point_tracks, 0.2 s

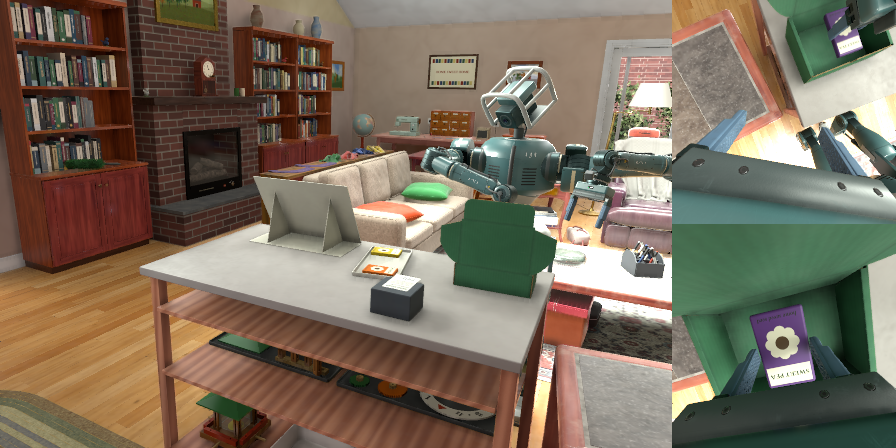R 523 110 1640, -10 99 10, -89 -13 44, 69. L 798 -11 1631, -33 94 6, -48 -23 85, 100. Base. Camera 608, 2 -97 -26
0: (500.7, 220.4, 1.628)
1: (510.1, 259.2, 1.620)
2: (481.9, 254.7, 1.659)
10: (595.4, 184.6, 1.623)
11: (565.7, 215.7, 1.682)
12: (599.1, 223.9, 1.580)
base: (0.000, 0.000, 0.000)

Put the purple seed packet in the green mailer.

0: (499.2, 231.6, 1.638)
1: (508.5, 270.1, 1.630)
2: (480.9, 265.6, 1.669)
10: (595.4, 184.6, 1.623)
11: (565.8, 215.8, 1.682)
12: (599.1, 224.0, 1.580)
